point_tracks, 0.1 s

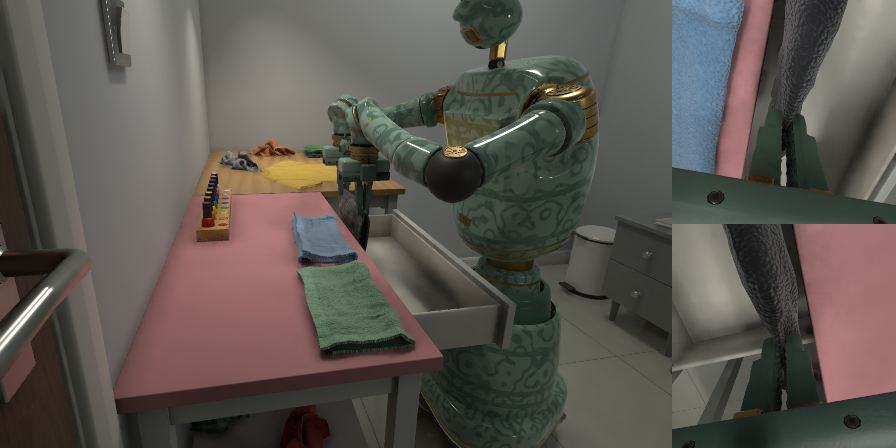R 21 -94 1147, -1 95 31, -98 5 -20, 6. L 62 -33 972, -1 95 32, 98 -6 21, 6. Base. Camera 1132, 2 -95 -32
0: (343.4, 145.6, 1.110)
1: (347.0, 189.0, 1.150)
2: (338.0, 189.3, 1.145)
10: (363.3, 157.9, 0.934)
11: (366.7, 208.5, 0.975)
12: (356.1, 209.1, 0.969)
base: (0.000, 0.000, 0.000)

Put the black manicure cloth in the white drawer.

0: (346.3, 152.1, 1.118)
1: (349.8, 195.0, 1.158)
2: (340.6, 195.3, 1.152)
10: (366.2, 165.4, 0.941)
11: (369.7, 215.3, 0.982)
12: (358.8, 215.8, 0.976)
